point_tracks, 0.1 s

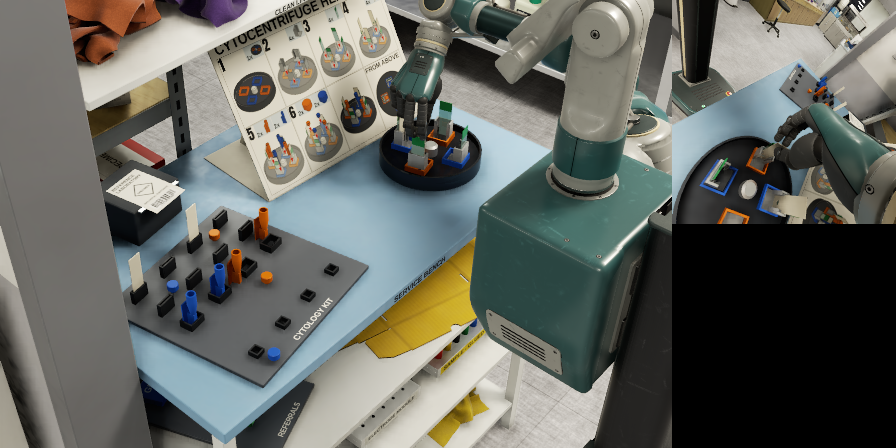R 152 -170 1763, -2 81 59, -46 52 -72, 6, tips 15 37 125, 24 57 125, 6 57 125, -10 43 58, -22 41 53. Base. Camera 1113, 0 -77 -64
0: (424.3, 68.2, 1.693)
1: (422.5, 125.1, 1.773)
2: (416.9, 131.5, 1.754)
3: (0.015, 0.037, 0.125)
4: (0.024, 0.057, 0.125)
5: (0.006, 0.057, 0.125)
6: (-0.010, 0.043, 0.058)
7: (-0.022, 0.041, 0.053)
base: (0.000, 0.000, 0.000)

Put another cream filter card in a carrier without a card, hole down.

0: (424.3, 68.2, 1.693)
1: (423.1, 124.4, 1.775)
2: (416.3, 132.1, 1.752)
3: (0.015, 0.034, 0.125)
4: (0.024, 0.060, 0.125)
5: (0.006, 0.060, 0.125)
6: (-0.010, 0.041, 0.064)
7: (-0.022, 0.041, 0.055)
